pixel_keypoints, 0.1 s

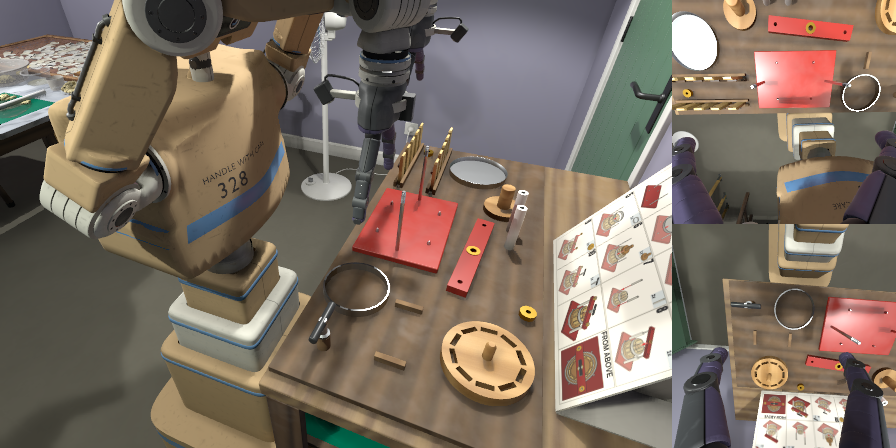R 56 -56 570, 0 79 61, 36 -57 74, 126, tips 0 -74 146, 0 74 147. L 141 -244 778, 0 79 61, -36 57 -74, 126, tips 0 101 126, 0 -102 129. Base. Camera 1394, 0 -79 -61

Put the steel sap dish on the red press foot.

R547326501530491494550413502 L579211500562331500579294500t500501500i500500500 B500500500
